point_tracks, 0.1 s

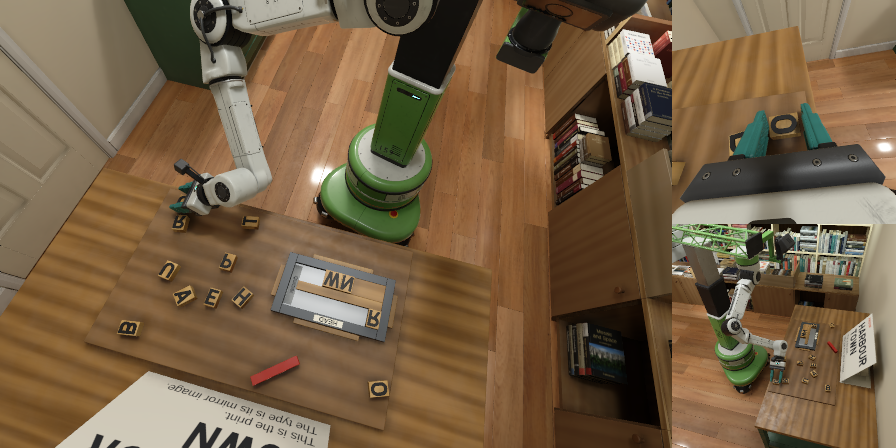R -412 -67 827, -82 7 57, 21 -89 41, 47. Base. Camera 794, 6 -41 -91
0: (206.6, 192.4, 0.758)
1: (174.9, 208.8, 0.813)
2: (185.3, 187.4, 0.840)
base: (0.000, 0.000, 0.000)

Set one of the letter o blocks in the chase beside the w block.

0: (206.4, 192.3, 0.758)
1: (177.9, 202.2, 0.821)
2: (182.1, 193.6, 0.831)
